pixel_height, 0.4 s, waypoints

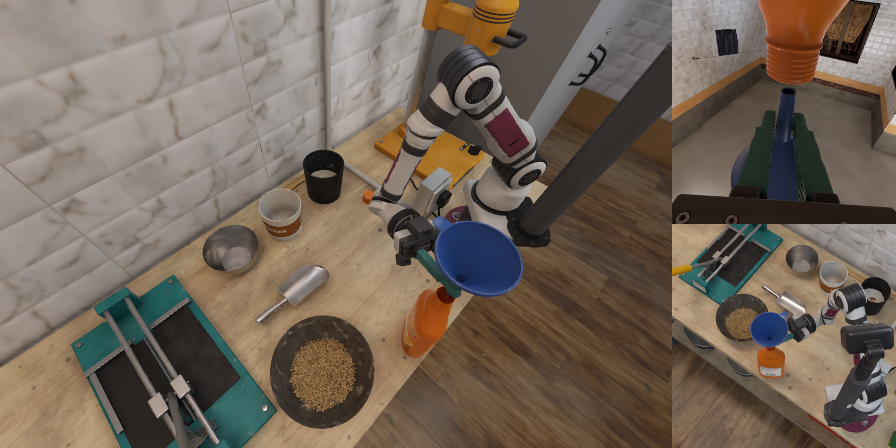R 201 442 202, 37 -28 -89, 92 0 38, 17. Camera 749, 1 81 58, 100 -2 0

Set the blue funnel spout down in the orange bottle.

R459286302500500501495
